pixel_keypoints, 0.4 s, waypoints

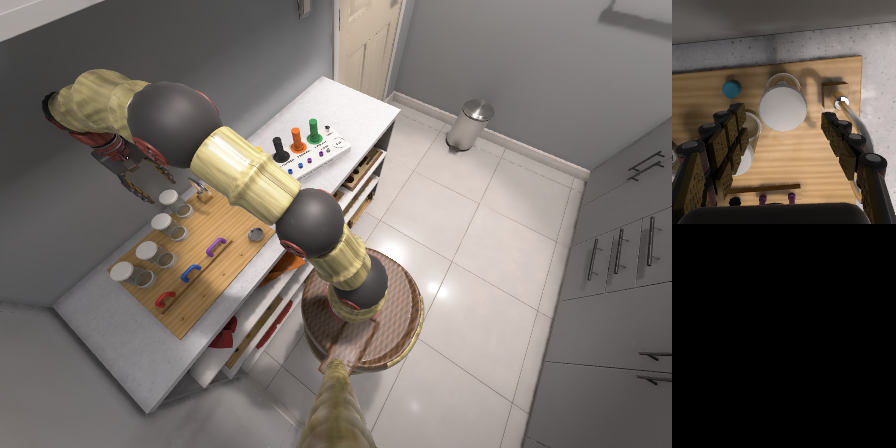R -574 -117 754, 0 45 89, 61 -71 36, 74. Base. Camera 795, 1 -45 -89

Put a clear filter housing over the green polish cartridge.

R310428585323474575346447572 B500500500
